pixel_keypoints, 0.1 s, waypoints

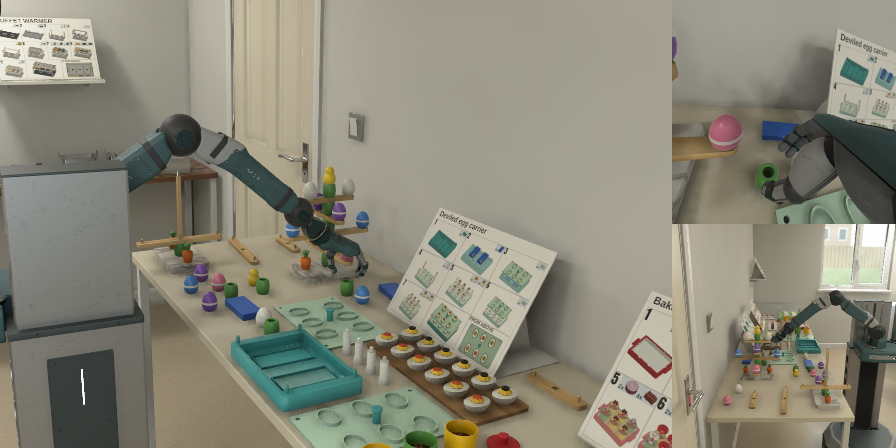R 27 125 2032, 3 76 65, 99 6 -12, 48, tips 15 16 124, 21 78 125, 4 79 125. Base. Camera 745, 3 -96 -27

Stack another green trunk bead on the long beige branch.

R508522502496570502523572502t500500500i500500500m500499500 B499500500
